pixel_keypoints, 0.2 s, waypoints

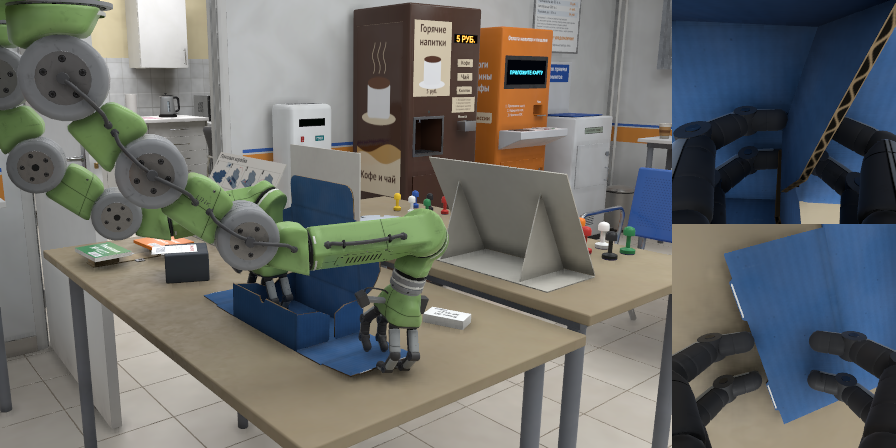R 82 249 1199, -27 91 31, -38 -40 84, 41, tips 18 -30 132, 18 27 130, -18 27 130, -18 -27 131. L -150 199 1477, 1 98 22, -62 -16 77, 0, tips 19 10 127, 18 -5 127, -18 -6 128, -18 6 127. Base. Camera 510, 0 -98 -22

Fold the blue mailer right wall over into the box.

R566613511546707509532687494t500505498i500500500m500500500r500500499 L431562501430637501434640501t500480488i500526480m500527480r500474480 B500500500
